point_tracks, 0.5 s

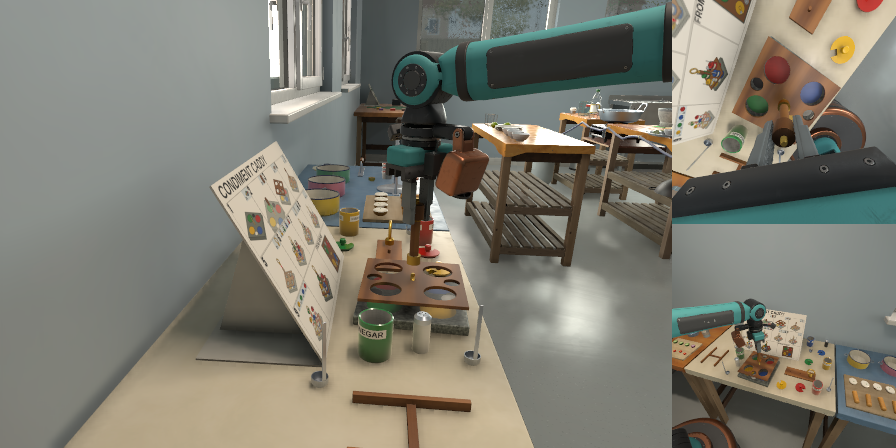R 139 -15 809, -1 95 31, 81 -18 56, 26. Camera 408, 1 -95 -31
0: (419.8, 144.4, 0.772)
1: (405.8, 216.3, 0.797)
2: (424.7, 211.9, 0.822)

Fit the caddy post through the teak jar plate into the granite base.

0: (420.2, 150.1, 0.773)
1: (411.2, 220.3, 0.805)
2: (419.4, 218.3, 0.817)
